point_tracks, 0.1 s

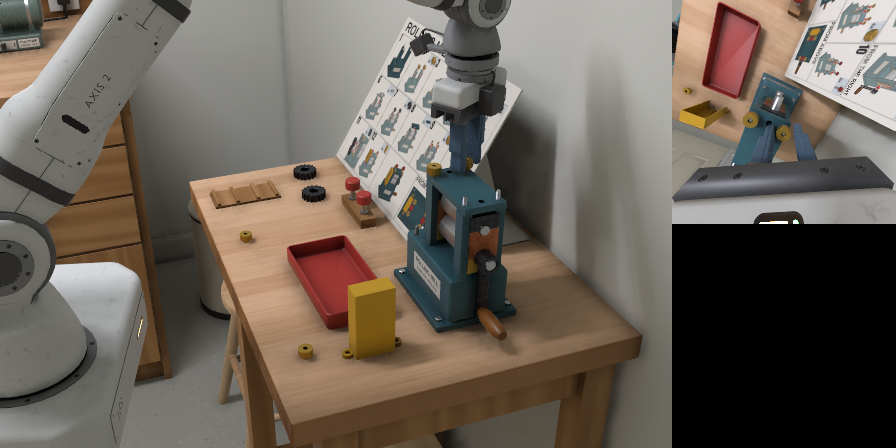R 180 -91 1157, 2 87 49, 66 -38 64, 26. Base. Camera 1551, -3 -87 -49
0: (469.8, 74.7, 1.098)
1: (455.3, 163.0, 1.142)
2: (474.1, 151.9, 1.172)
base: (0.000, 0.000, 0.000)

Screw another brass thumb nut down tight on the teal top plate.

0: (469.4, 74.7, 1.097)
1: (464.5, 160.4, 1.148)
2: (465.2, 154.2, 1.165)
